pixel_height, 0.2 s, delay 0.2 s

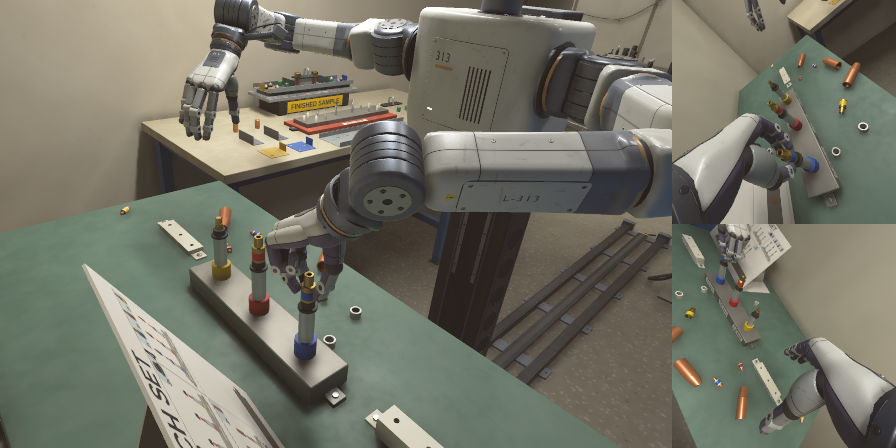R -207 270 867, 0 100 0, -32 0 -95, 96, tips 15 -12 123, 21 106 124, 4 106 125, -13 107 122, -28 104 102. L -8 350 471, 1 100 0, 74 -1 -67, 19, tips 15 -30 124, 24 -64 126, 6 -64 125, -10 -41 59, -22 -40 54. Base. Camera 502, 3 48 88, 100 -7 0

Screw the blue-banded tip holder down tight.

R219125231t500500500i500500500m500500500r500500500l500500500 L309285151500427500501t500501501i500500500m500500500r500502505l500500504 B500500500
